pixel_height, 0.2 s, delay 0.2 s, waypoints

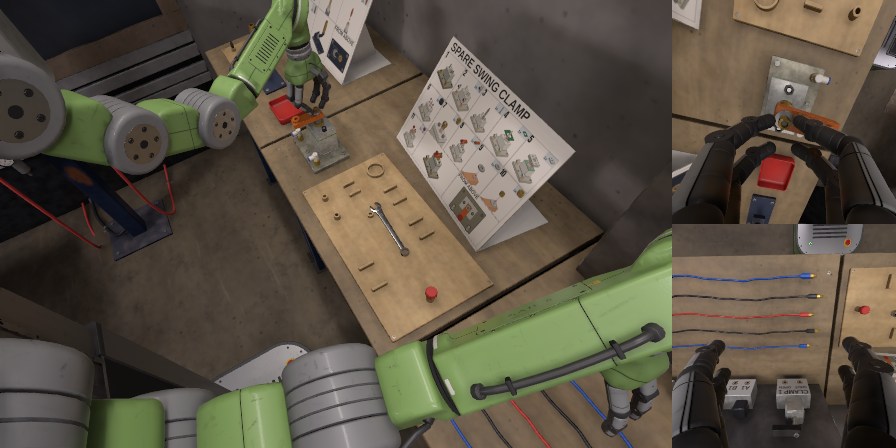R 233 548 119, 0 100 0, -46 0 89, 126, tips 18 -74 147, 18 74 147, -18 74 147, -18 -74 147. L -157 674 825, 0 100 0, -77 0 -64, 18, tips 18 17 146, 18 -17 147, -18 -17 147, -18 17 147. Base. Camera 817, -11 83 54, 99 14 0

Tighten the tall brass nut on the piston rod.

R573363269500500500500 L308107143500426500490t500495500i500505500m500505500r500495500 B500500500
